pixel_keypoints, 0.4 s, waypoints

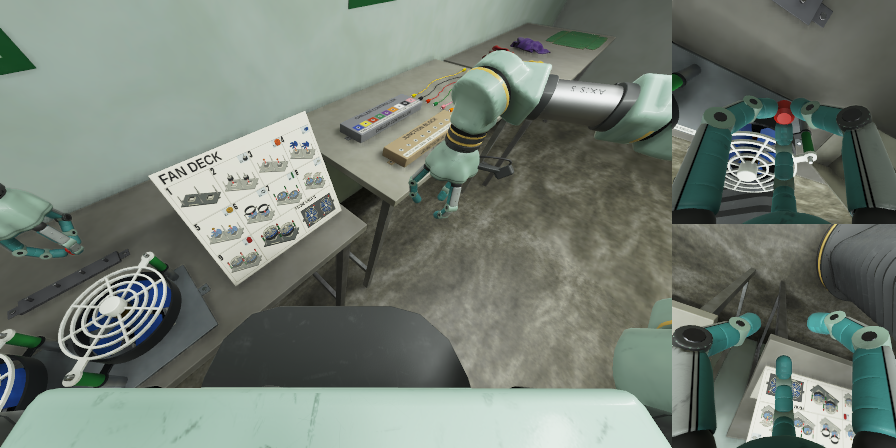R 224 -51 518, 0 62 79, -81 46 -37, 50, tips 0 -33 147, 29 17 147, -29 16 147. L -574 50 482, 0 62 79, -21 -77 60, 15, tips 0 16 145, 13 -8 146, -13 -8 145. Base. Head 0 52. Camera 584, 0 -62 -79

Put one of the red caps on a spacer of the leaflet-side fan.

R617400497604457496586474500t500500500i500500500m500500500 L211476497269525488266537507t500492497i489505495m511505495 B500500500
